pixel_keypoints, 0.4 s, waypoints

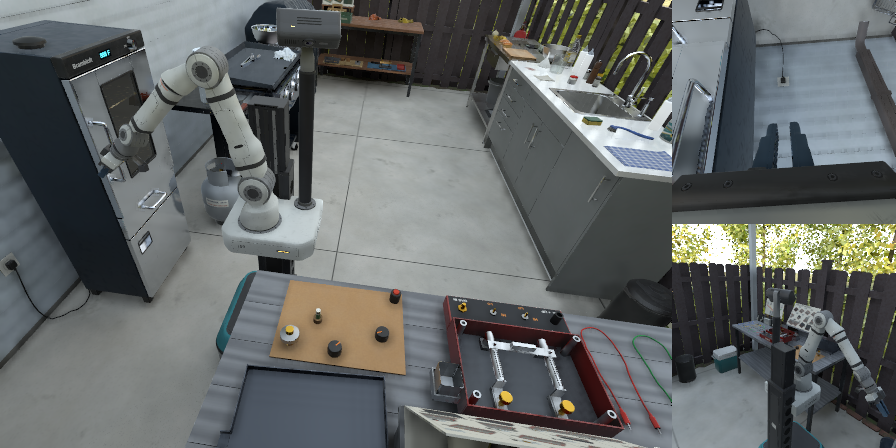R -833 -185 1275, -75 48 46, -9 62 -78, 13. Base. Camera 1726, 7 -77 -63

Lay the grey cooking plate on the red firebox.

R283391494270417494264424493 B500500501
